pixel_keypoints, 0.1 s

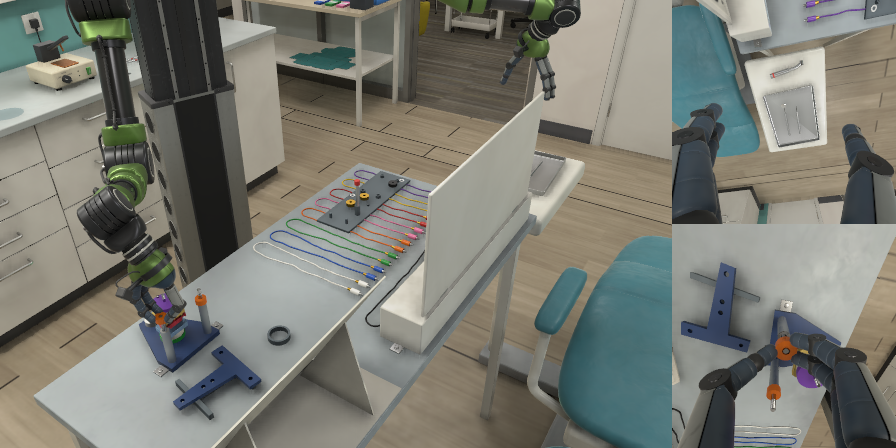R -341 178 1147, -1 82 58, -94 -20 27, 13, tips 0 -16 144, 12 15 146, -12 14 146. L 522 -377 1614, 2 83 56, -63 -42 65, 126, tips 0 75 145, 12 -74 147, -12 -74 147. Base. Camera 909, -3 -83 -55

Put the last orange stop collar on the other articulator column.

R316566503331638505322636500t500509497i500492497m500493497 L695229500 B500500500
